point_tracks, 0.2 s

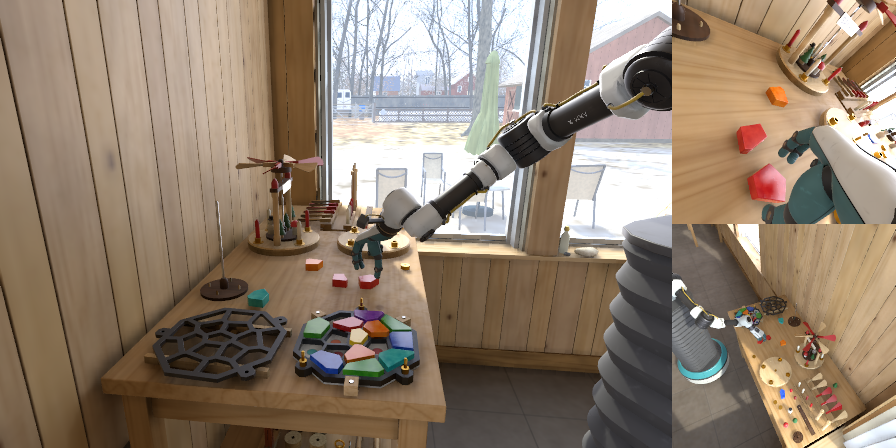R 86 121 1128, 0 96 29, -55 -24 80, 60, tips 15 9 125, 24 84 126, 6 84 125, -10 41 66, -21 39 59. Base. Camera 489, 0 -96 -29
0: (367.8, 225.4, 1.094)
1: (376.4, 272.8, 1.096)
2: (358.1, 263.2, 1.161)
3: (0.015, 0.009, 0.125)
4: (0.024, 0.084, 0.126)
5: (0.006, 0.084, 0.125)
6: (-0.010, 0.041, 0.066)
7: (-0.021, 0.039, 0.059)
base: (0.000, 0.000, 0.000)

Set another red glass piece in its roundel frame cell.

0: (367.9, 231.4, 1.098)
1: (375.6, 278.2, 1.103)
2: (358.9, 269.1, 1.162)
3: (0.015, 0.013, 0.125)
4: (0.024, 0.080, 0.126)
5: (0.006, 0.079, 0.125)
6: (-0.010, 0.041, 0.065)
